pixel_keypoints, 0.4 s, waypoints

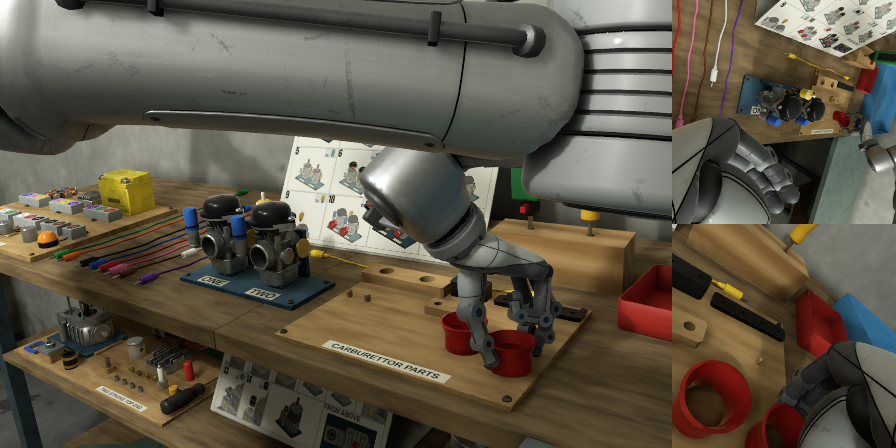R 189 135 701, 15 97 17, 89 -21 41, 38, tips 14 24 134, 25 77 135, 6 78 135, -11 44 64. L -409 -249 1066, 26 9 -96, -54 -81 -22, 22, tips 15 -31 134, 25 -69 136, 6 -70 135, -11 -70 131. Base. Camera 1204, -8 -95 -30

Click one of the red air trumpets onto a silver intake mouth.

R656464482650635490681620481t504540485i497478494m500479493r500501497 L261288500245256499263293500t500500501i500500500r500500500 B500500500
